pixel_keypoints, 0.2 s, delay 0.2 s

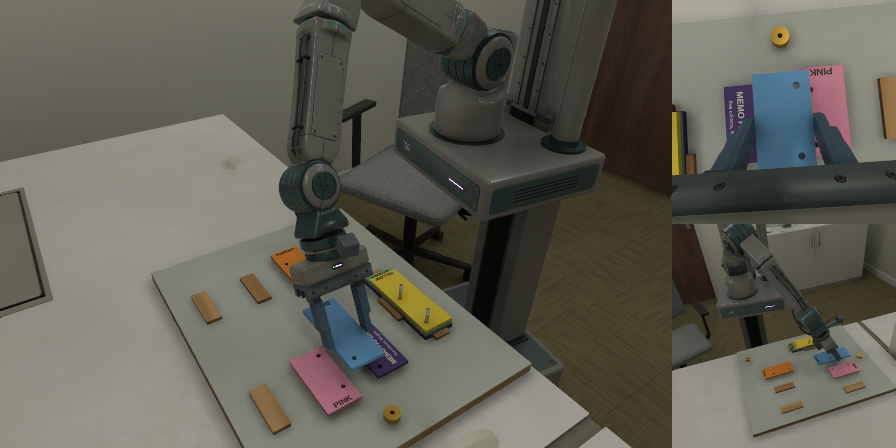R 16 161 772, 24 96 16, -84 29 -45, 57. Base. Camera 645, 0 -83 -55

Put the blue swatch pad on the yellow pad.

R536497561570594557537616564 B500500500
